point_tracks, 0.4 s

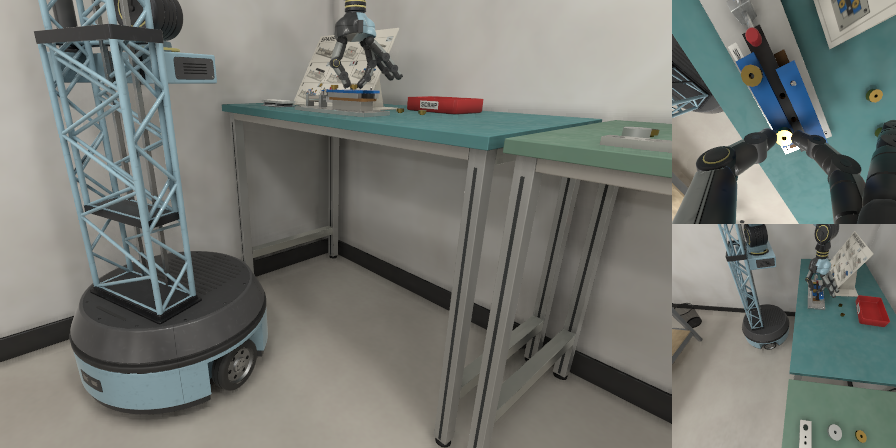R 53 -423 1152, -1 94 35, 98 -7 19, 18, tips 0 -22 176, 30 124 158, 0 20 179, -30 126 155. Base. Camera 951, 1 -94 -35
0: (353.9, 34.1, 1.110)
1: (346.6, 79.2, 1.148)
2: (359.3, 79.3, 1.155)
3: (0.000, -0.022, 0.176)
4: (0.030, 0.124, 0.158)
5: (0.000, 0.020, 0.179)
6: (-0.030, 0.126, 0.155)
base: (0.000, 0.000, 0.000)

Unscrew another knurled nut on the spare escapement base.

0: (354.3, 33.8, 1.109)
1: (351.4, 78.9, 1.142)
2: (355.2, 78.9, 1.160)
3: (0.000, -0.007, 0.170)
4: (0.030, 0.126, 0.156)
5: (0.000, 0.000, 0.171)
6: (-0.030, 0.125, 0.156)
